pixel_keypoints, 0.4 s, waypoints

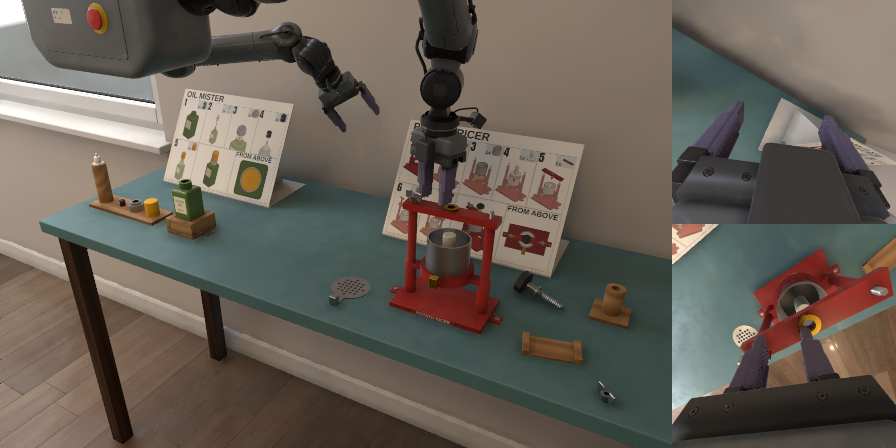R 190 -58 1093, 2 89 46, 63 35 -70, 40. L 61 -283 1521, 56 60 57, 83 -36 -43, 94. Base. Camera 1549, -2 -89 -45

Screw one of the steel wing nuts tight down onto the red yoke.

R581370485569455484589468487 L496290500 B500500500
